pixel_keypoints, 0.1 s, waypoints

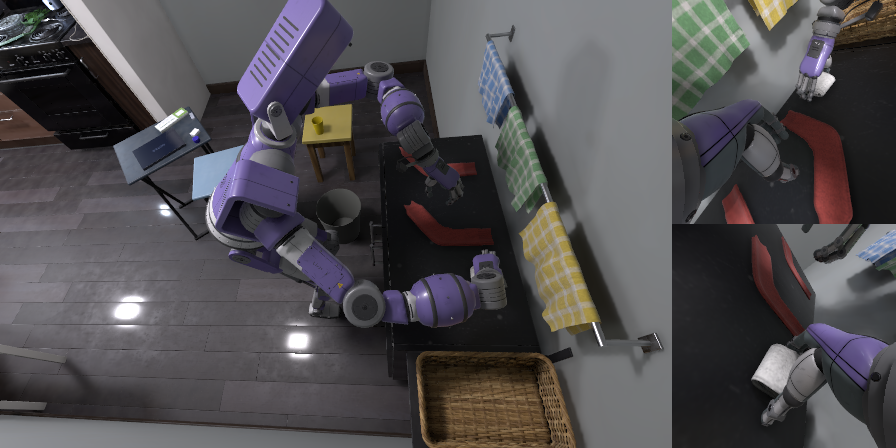R 440 157 932, 48 47 74, 8 -86 50, 96, tips 15 -10 124, 21 103 125, 4 103 125, -13 104 122. L 319 -82 976, 15 52 84, -85 -37 38, 45, tips 15 -17 125, 21 -76 125, 4 -77 125, -13 -77 122. Base. Camera 1750, -15 -52 -84

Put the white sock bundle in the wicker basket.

R643556498651599509647558491t500518501i500483501m500482500r500483500 L607420500593454498611463502t500500500i500500500m500500500r500500500 B500501500
